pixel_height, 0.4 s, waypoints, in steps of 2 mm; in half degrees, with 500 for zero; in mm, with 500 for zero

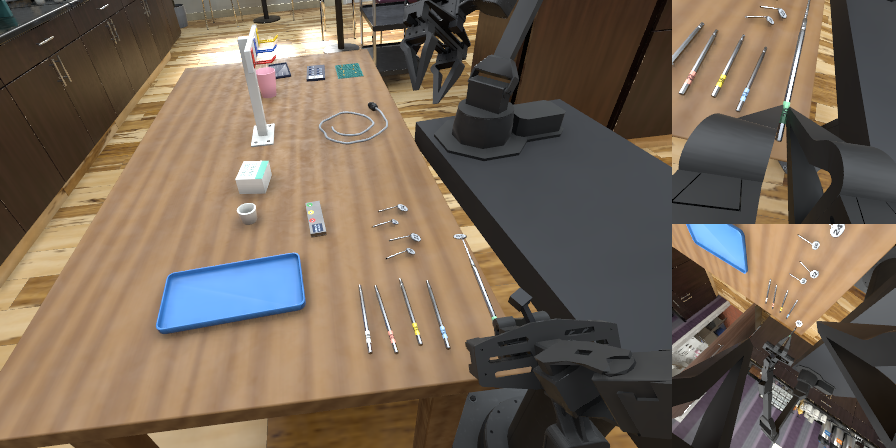R 131 250 617, -20 74 -64, 62 60 49, 62. L 177 433 291, -10 66 74, 99 0 13, 5. Camera 1315, -5 64 76, 100 7 0

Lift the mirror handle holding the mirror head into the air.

R432104527483555431495 L493316456521499502496
